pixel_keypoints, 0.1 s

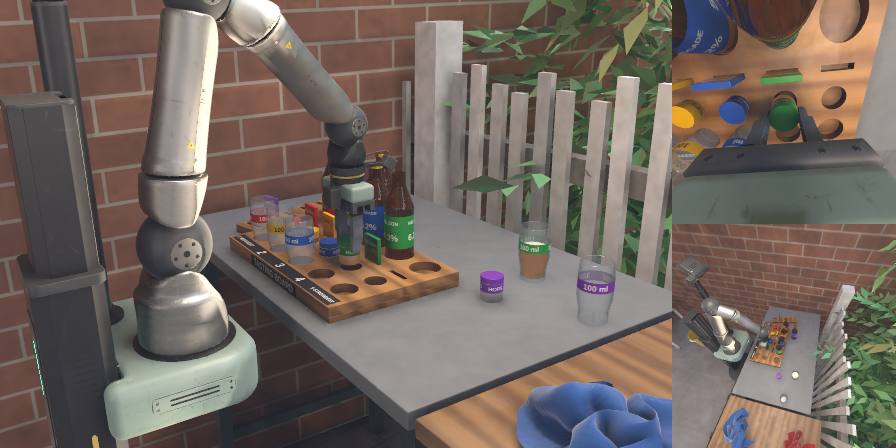R 25 34 1297, 3 95 32, 50 26 -82, 39. Base. Camera 522, -3 -95 -32

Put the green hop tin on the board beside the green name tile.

R510435500505520498519532502
